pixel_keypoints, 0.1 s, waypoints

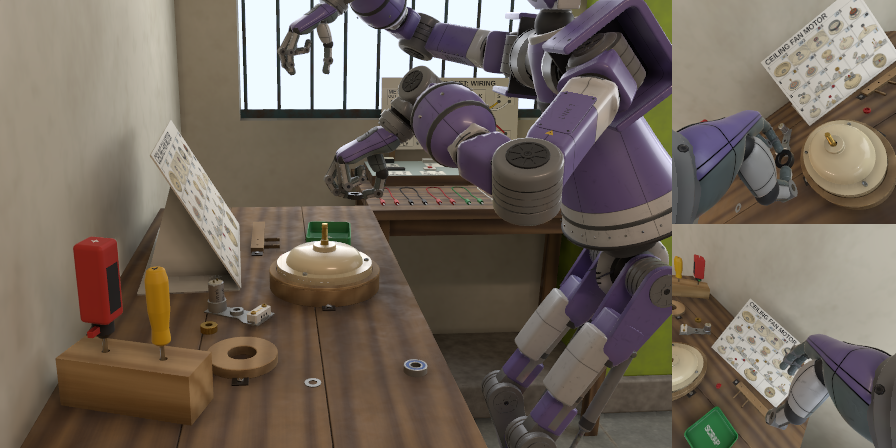R -59 -337 1509, -1 96 29, -94 8 -32, 62, tips 15 8 125, 24 86 126, 6 85 125, -10 40 66. L 33 -41 1226, -6 96 28, 100 3 8, 12, tips 17 -27 107, 17 -65 108, 6 -45 62, -10 -42 56. Base. Camera 509, 1 -96 -29

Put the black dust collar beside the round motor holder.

R472180501492266501453267500t500500500i500500499m500500500r500500499 L539439487540540487528540488t500493497i501508497m500500500r500500500 B500500500
